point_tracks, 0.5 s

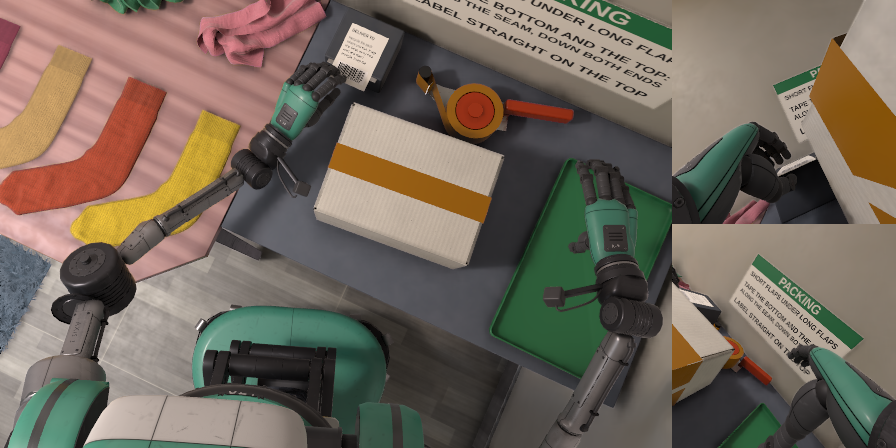R 398 -29 1016, 1 -31 95, 0 -95 -31, 96, tips 15 -23 117, 21 116 118, 4 117 119, -12 118 116, -28 112 97. L 1 -257 1153, 65 -56 52, -19 55 82, 22, tips 15 -29 125, 21 -66 125, 4 -66 125, -13 -66 122, -27 -68 109. Base. Camera 1199, -1 -12 -99
0: (607.1, 228.6, 0.902)
1: (572.8, 238.7, 1.034)
2: (581.4, 171.0, 0.998)
3: (0.015, -0.023, 0.117)
4: (0.021, 0.116, 0.118)
5: (0.004, 0.117, 0.119)
6: (-0.012, 0.118, 0.116)
7: (-0.028, 0.112, 0.097)
10: (291.4, 115.2, 1.090)
11: (333.4, 93.3, 1.170)
12: (337.6, 76.9, 1.136)
13: (0.015, -0.029, 0.125)
14: (0.021, -0.066, 0.125)
15: (0.004, -0.066, 0.125)
16: (-0.013, -0.066, 0.122)
17: (-0.027, -0.068, 0.109)
base: (0.000, 0.000, 0.000)

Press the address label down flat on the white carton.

0: (606.8, 228.6, 0.902)
1: (572.6, 238.7, 1.034)
2: (581.1, 171.0, 0.998)
5: (0.004, 0.117, 0.118)
7: (-0.029, 0.115, 0.095)
10: (301.7, 107.3, 1.097)
11: (342.6, 86.2, 1.177)
12: (347.2, 69.6, 1.143)
13: (0.015, -0.028, 0.124)
14: (0.021, -0.065, 0.125)
15: (0.004, -0.065, 0.125)
17: (-0.027, -0.069, 0.109)
